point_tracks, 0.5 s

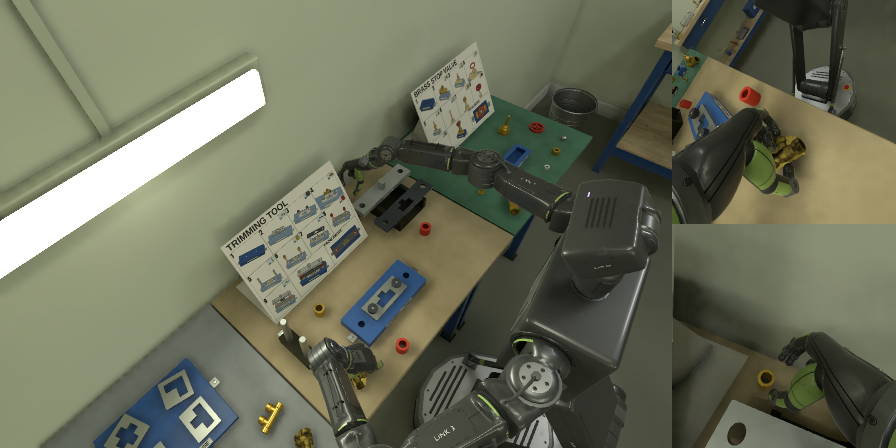R 45 -127 1443, -19 79 58, -73 -50 45, 46, tips 15 16 124, 24 77 125, 6 77 125, -10 40 66, -21 39 60. L 62 413 1119, -8 64 77, -92 24 -30, 30, tips 16 -16 107, 16 -78 107, 6 -43 74, -10 -40 66, -21 -39 60. Base. Camera 1143, -6 -60 -79
0: (355.2, 156.2, 1.374)
1: (354.9, 191.1, 1.428)
2: (340.8, 182.3, 1.458)
3: (0.015, 0.016, 0.124)
4: (0.024, 0.077, 0.125)
5: (0.006, 0.077, 0.125)
6: (-0.010, 0.040, 0.066)
7: (-0.021, 0.039, 0.060)
10: (363.9, 358.2, 1.027)
11: (349.5, 378.5, 1.112)
12: (366.3, 372.0, 1.126)
13: (0.016, -0.016, 0.107)
14: (0.016, -0.078, 0.107)
15: (0.006, -0.043, 0.074)
16: (-0.010, -0.040, 0.066)
17: (-0.021, -0.039, 0.060)
base: (0.000, 0.000, 0.000)

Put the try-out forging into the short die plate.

0: (355.4, 156.0, 1.374)
1: (355.0, 190.9, 1.428)
2: (340.9, 182.2, 1.458)
4: (0.024, 0.076, 0.125)
5: (0.006, 0.078, 0.125)
7: (-0.021, 0.039, 0.059)
10: (364.3, 357.8, 1.025)
11: (349.7, 378.1, 1.109)
12: (366.6, 371.6, 1.124)
14: (0.015, -0.079, 0.107)
17: (-0.021, -0.039, 0.059)
